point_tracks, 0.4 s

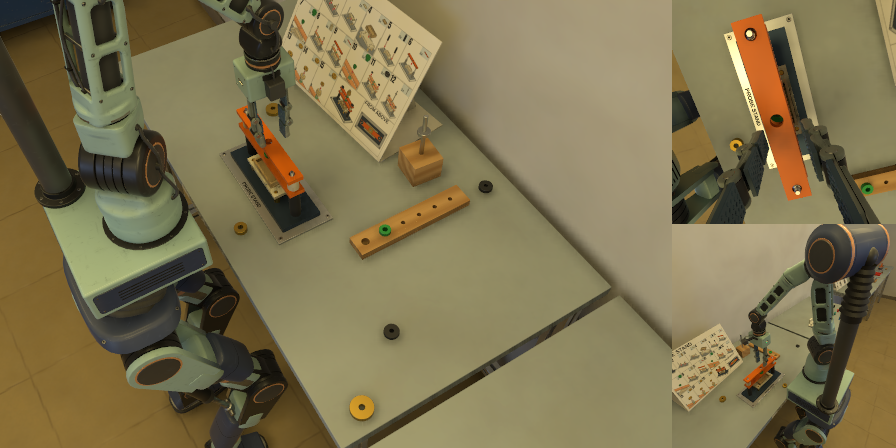R -126 -183 1352, 1 58 81, 86 -42 29, 40. Base. Camera 1168, -1 -59 -81
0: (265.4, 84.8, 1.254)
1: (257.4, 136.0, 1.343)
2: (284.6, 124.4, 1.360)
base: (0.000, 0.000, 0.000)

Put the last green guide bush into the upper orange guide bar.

0: (312.4, 101.3, 1.221)
1: (301.2, 152.7, 1.310)
2: (327.7, 141.1, 1.327)
